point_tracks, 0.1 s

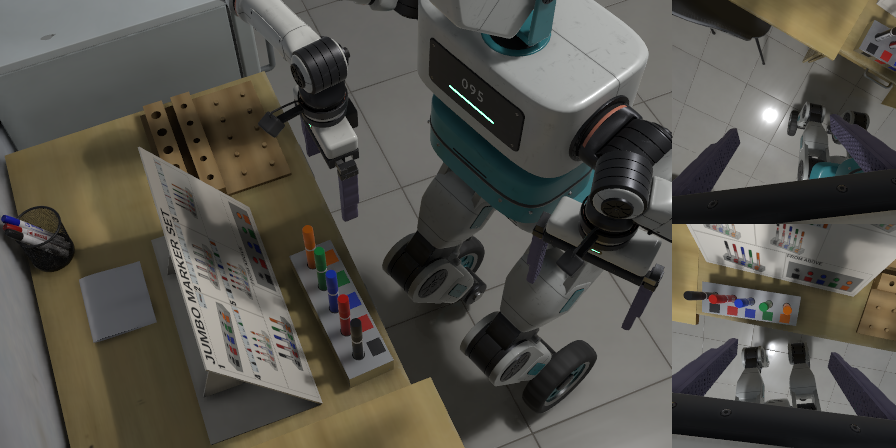R -7 -70 1402, 6 54 84, -41 -75 52, 128. L 333 97 1219, 6 54 84, -84 -43 33, 128. Base. Camera 1398, -6 -54 -84
0: (325.4, 130.2, 1.302)
1: (350.1, 213.9, 1.364)
2: (311.9, 145.0, 1.441)
10: (596.9, 248.1, 1.118)
11: (530.5, 269.8, 1.243)
12: (631.9, 319.3, 1.194)
base: (0.000, 0.000, 0.000)

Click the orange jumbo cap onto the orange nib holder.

done
